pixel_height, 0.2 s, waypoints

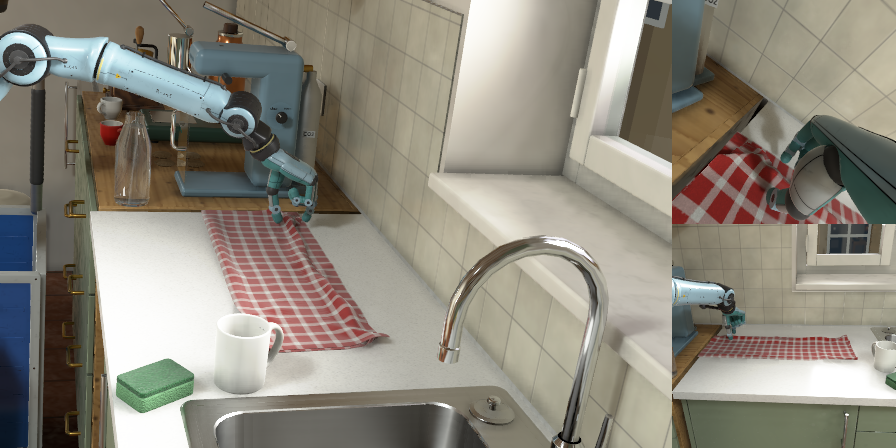R -17 680 1915, 5 100 1, 96 -6 28, 26, tips 18 25 148, 18 86 149, 8 52 88, -12 48 78, -26 47 71. Camera 711, 4 34 94, 99 -11 0

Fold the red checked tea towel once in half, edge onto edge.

R291219020500500500500t499500500i500499500m500500500r500500500l500500500
